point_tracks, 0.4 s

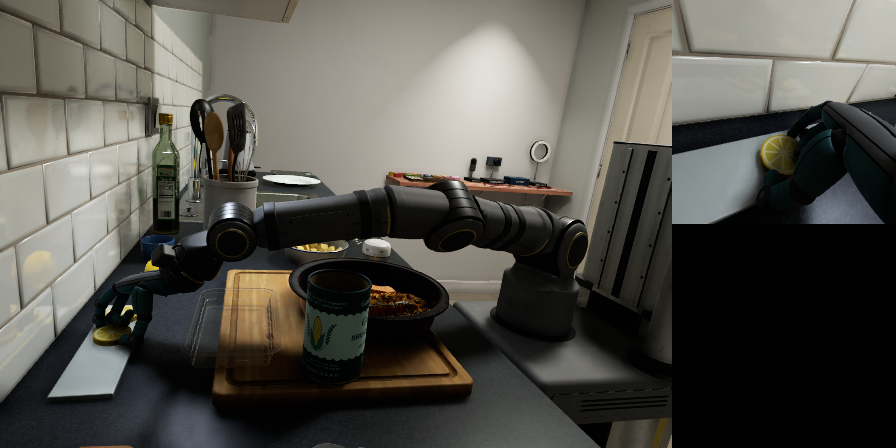R -299 152 566, -37 90 -24, -83 -20 51, 27, tips 13 13 90, 13 67 91, 5 37 61. Base. Camera 314, 9 -97 -24
0: (151.3, 255.1, 0.595)
1: (118.9, 344.6, 0.554)
2: (98.9, 332.4, 0.578)
3: (0.013, 0.013, 0.090)
4: (0.013, 0.067, 0.091)
5: (0.005, 0.037, 0.061)
base: (0.000, 0.000, 0.000)

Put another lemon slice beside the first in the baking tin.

0: (151.2, 249.9, 0.593)
1: (118.7, 339.1, 0.553)
2: (99.3, 327.7, 0.576)
3: (0.013, 0.014, 0.090)
4: (0.013, 0.066, 0.092)
